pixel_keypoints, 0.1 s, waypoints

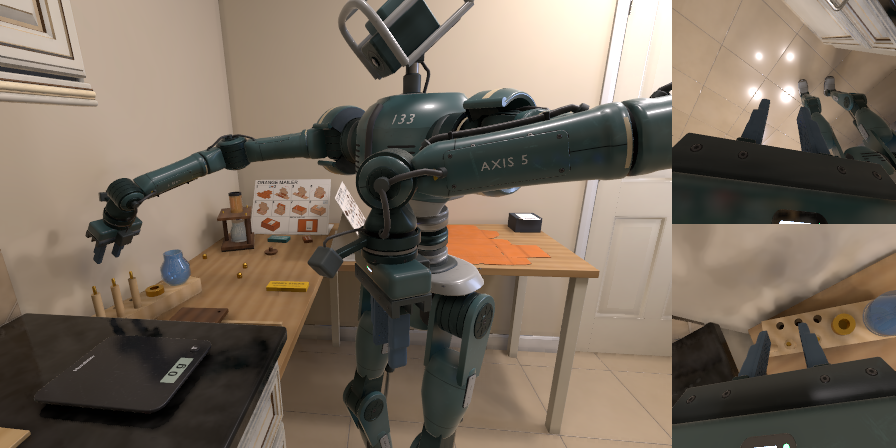R -605 82 904, -51 73 45, 40 -26 88, 38. L 66 151 427, 4 96 28, -29 -25 92, 37. Base. Camera 536, -3 -96 -28

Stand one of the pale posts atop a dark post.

R283510508263565508284553507 L553546498542661499562700499 B500500500
